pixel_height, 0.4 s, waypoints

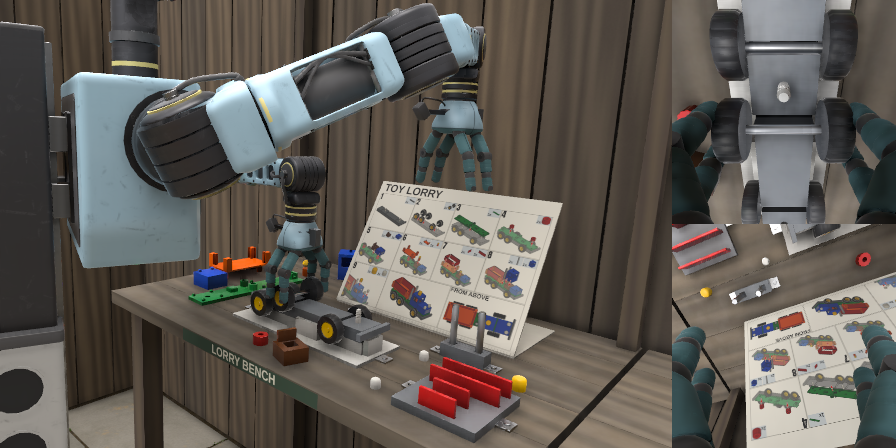R 207 83 946, 0 100 0, -49 0 87, 112, tips 19 -66 131, 19 66 131, -19 66 131, -19 -66 131. L -60 312 1011, 0 100 0, 68 0 73, 90, tips 19 53 131, 19 -54 132, -19 -53 132, -19 53 132. Base. Camera 389, 1 18 98, 100 -4 0

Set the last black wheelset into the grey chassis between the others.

R452178306 L297293065500500499484t500484501i500527501m500526501r500474501 B500500500
